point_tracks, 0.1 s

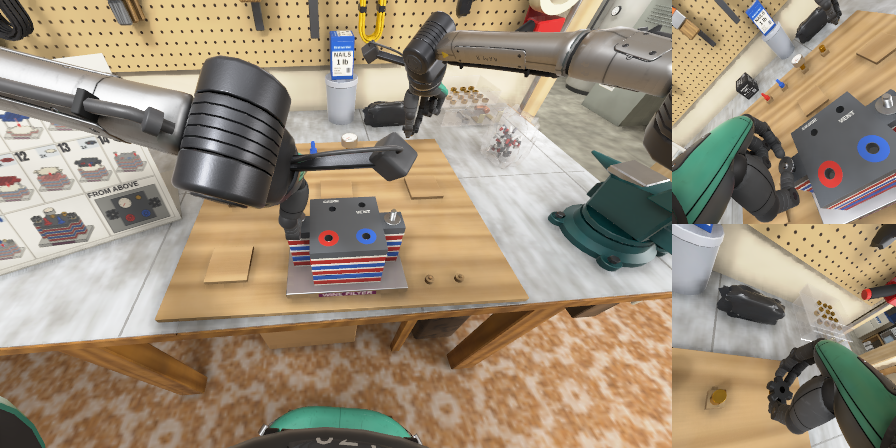R 178 -229 608, 2 65 76, 44 -69 57, 28, tips 15 27 124, 24 70 125, 6 69 125, -10 43 56, -22 42 51. L -57 -8 363, -4 62 78, 6 78 -62, 10, tips 17 -29 107, 18 -62 108, 7 -45 64, -10 -42 57, -22 -41 52. Base. Head 3 44. Camera 393, 0 -66 -75
0: (422.5, 71.2, 0.517)
1: (407.4, 131.6, 0.595)
2: (412.8, 122.1, 0.622)
3: (0.015, 0.027, 0.124)
4: (0.024, 0.070, 0.125)
5: (0.006, 0.069, 0.125)
6: (-0.010, 0.043, 0.056)
7: (-0.022, 0.042, 0.051)
10: (285.6, 144.3, 0.269)
11: (294.3, 225.5, 0.354)
12: (295.0, 209.4, 0.372)
13: (0.017, -0.029, 0.107)
14: (0.018, -0.062, 0.108)
15: (0.007, -0.045, 0.064)
16: (-0.010, -0.042, 0.057)
17: (-0.022, -0.041, 0.052)
base: (0.000, 0.000, 0.000)
head: (0.054, 0.766)

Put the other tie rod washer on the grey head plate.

0: (429.4, 68.2, 0.509)
1: (414.7, 128.1, 0.592)
2: (417.5, 121.2, 0.611)
3: (0.018, 0.052, 0.115)
4: (0.022, 0.055, 0.121)
5: (0.006, 0.057, 0.121)
10: (286.5, 149.5, 0.274)
11: (294.9, 225.6, 0.362)
12: (295.4, 214.8, 0.374)
13: (0.017, -0.031, 0.106)
14: (0.019, -0.057, 0.106)
17: (-0.021, -0.041, 0.052)
head: (0.053, 0.764)
